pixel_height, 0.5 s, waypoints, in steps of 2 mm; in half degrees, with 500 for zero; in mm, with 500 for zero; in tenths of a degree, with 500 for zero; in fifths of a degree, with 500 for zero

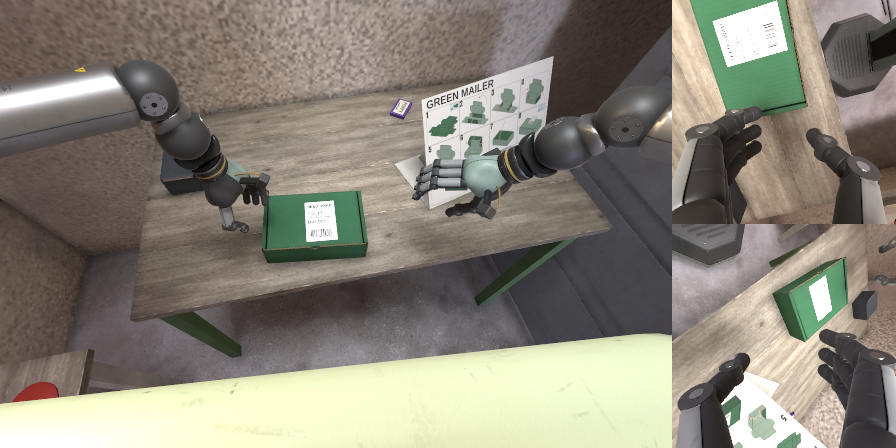R 209 521 380, -56 81 16, -78 -58 23, 80, tips 0 -49 145, 23 48 147, 0 48 147, -23 48 146. L -189 563 374, 19 98 3, -22 8 -97, 51, tips 0 35 145, 23 -34 147, 0 -34 147, -23 -34 147. Base. Head -6 58. Camera 1540, 0 85 52, 100 0 0

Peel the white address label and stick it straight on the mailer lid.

R436198510500500500501i500500500m500500500r500500500 L219212497502513492528t500514500i500486500m500486500r500486500 B500500500 E499500
